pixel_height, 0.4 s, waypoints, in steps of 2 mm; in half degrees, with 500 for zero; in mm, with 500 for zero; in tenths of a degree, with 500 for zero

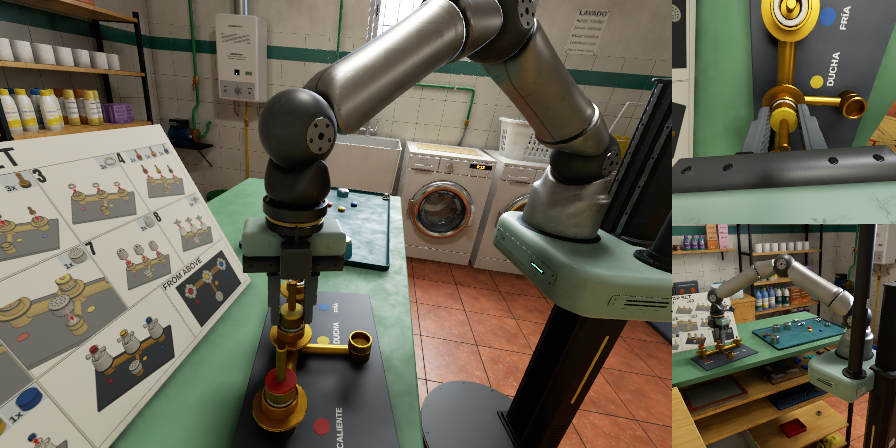R -34 264 325, 0 100 0, 99 0 17, 29. Base. Camera 1210, 3 39 92, 100 -8 0

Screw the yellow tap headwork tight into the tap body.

R290312472500602500471 B500500500
